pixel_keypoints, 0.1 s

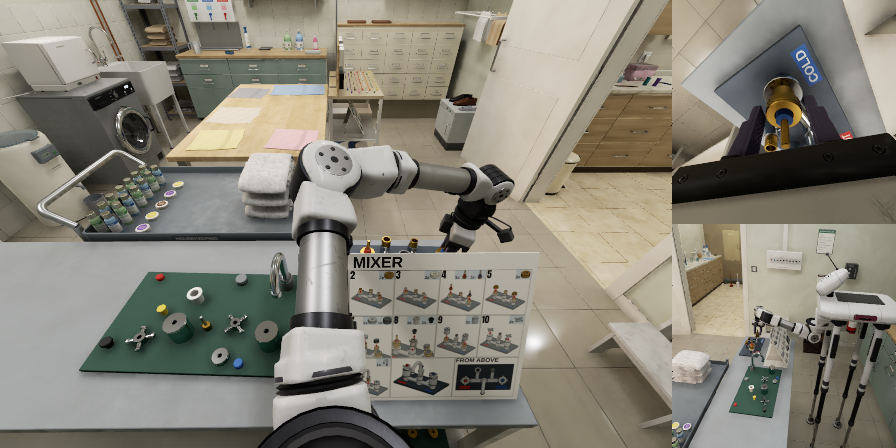R 285 78 685, -13 71 70, -38 61 -69, 48. Base. Camera 1462, 0 -75 -66

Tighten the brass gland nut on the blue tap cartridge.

R623491506605529502607558499 B500500500
